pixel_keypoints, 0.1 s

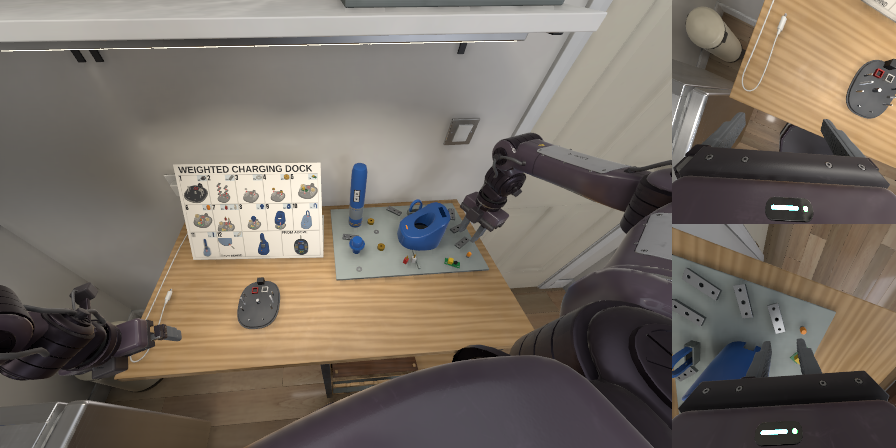R 411 29 757, -3 68 73, 46 66 -59, 36. L -389 251 496, -10 48 87, 92 -30 26, 110. Base. Camera 673, 0 -67 -75

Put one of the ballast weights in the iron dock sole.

R647474540623505535638523540 L265679500343663500271704500 B500500500
